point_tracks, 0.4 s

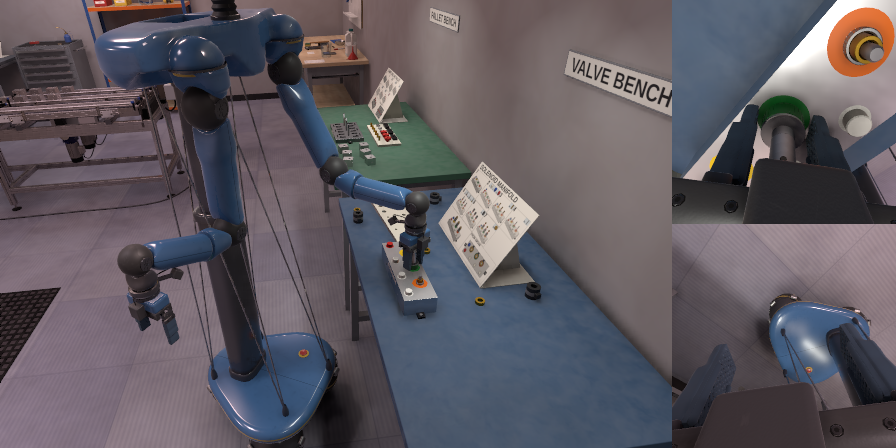R -454 274 1135, 3 85 52, -88 -23 42, 94. L 256 128 1472, 3 85 52, -79 34 -51, 44. Base. Camera 959, -3 -86 -52
0: (145.8, 293.7, 1.073)
1: (173.8, 337.3, 1.111)
2: (142.2, 322.7, 1.160)
10: (414.2, 231.1, 1.410)
11: (405.2, 265.4, 1.456)
12: (418.8, 258.0, 1.488)
base: (0.000, 0.000, 0.000)

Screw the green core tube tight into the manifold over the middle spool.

10: (414.3, 231.3, 1.409)
11: (412.5, 267.7, 1.445)
12: (411.7, 256.1, 1.499)
